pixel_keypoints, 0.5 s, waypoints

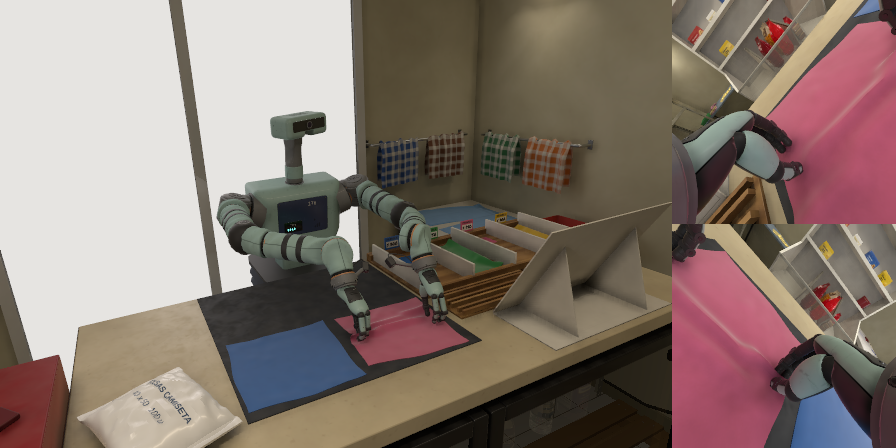R 58 262 1077, 5 96 29, 38 25 -89, 4, tips 13 33 103, 18 48 104, 3 51 104. L 241 231 1138, 6 96 29, -37 -25 89, 24, tips 13 -21 105, 18 -58 105, 3 -57 105. Base. Camera 589, -5 -95 -31

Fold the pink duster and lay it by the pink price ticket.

R521593500522659497524664503t501513495i499491497m500495498 L594569500587627505600642494t500508500i500494500m500493500 B500500500
